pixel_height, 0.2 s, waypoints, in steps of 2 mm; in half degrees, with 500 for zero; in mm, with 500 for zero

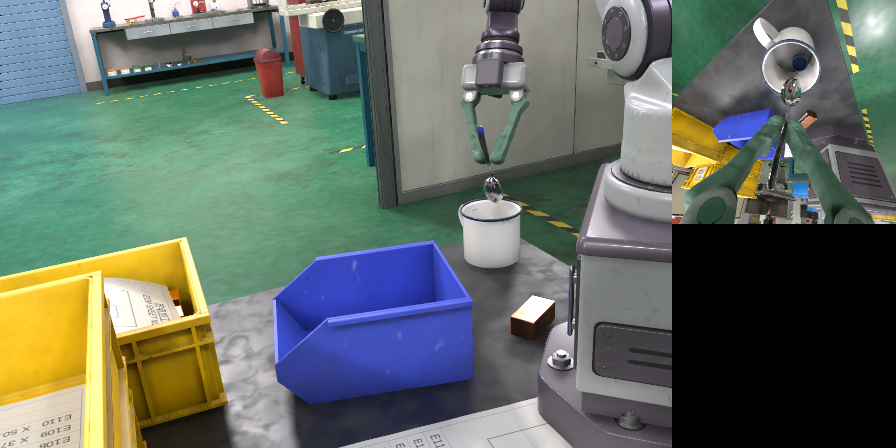R 184 260 854, -20 90 -38, 88 -1 -48, 5. Camera 1208, -4 37 93, 99 11 0

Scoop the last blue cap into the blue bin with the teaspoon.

R489172460490501501495
